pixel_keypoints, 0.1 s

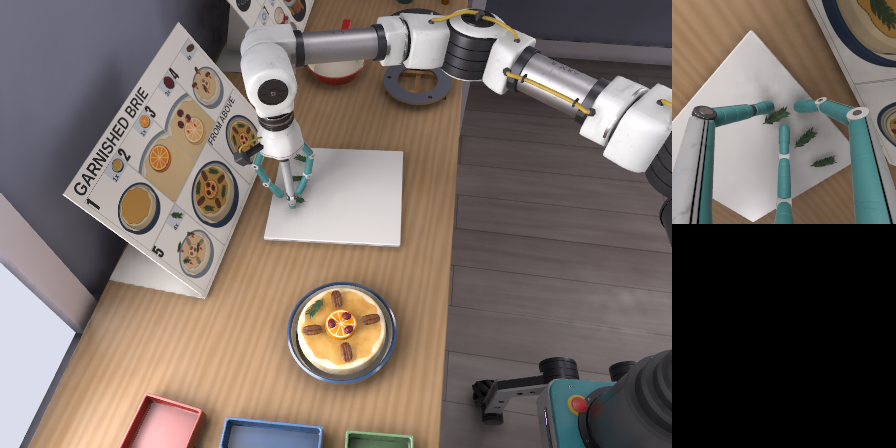R -90 -57 1054, 5 58 81, -21 -79 58, 29, tips 0 -21 199, 18 11 199, -18 11 199. Camera 841, -5 -58 -81

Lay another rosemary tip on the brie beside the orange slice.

R446395502456469503452445500t500503500i497499500m502499500
